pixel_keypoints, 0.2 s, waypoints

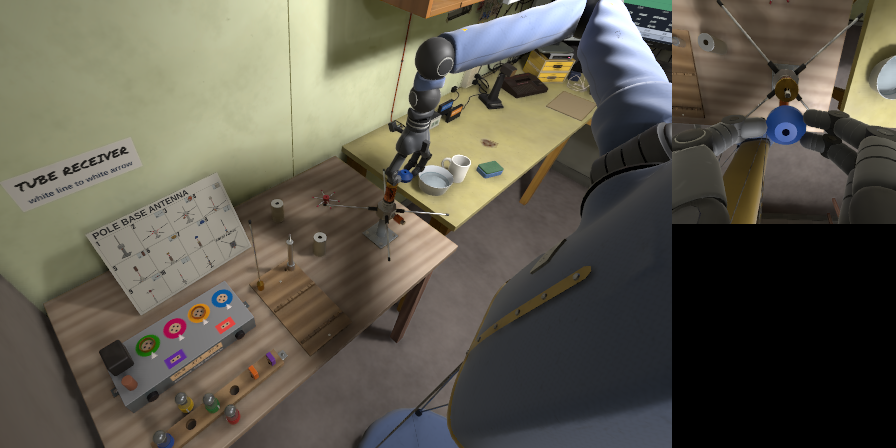R 205 -143 1101, -6 67 74, 73 -48 49, 40, tips 0 -32 159, 15 31 160, -15 31 160. Base. Camera 1837, 6 -67 -74

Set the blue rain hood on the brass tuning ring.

R572378504559431507568422501t500508497i500493498m500494498 B500500500
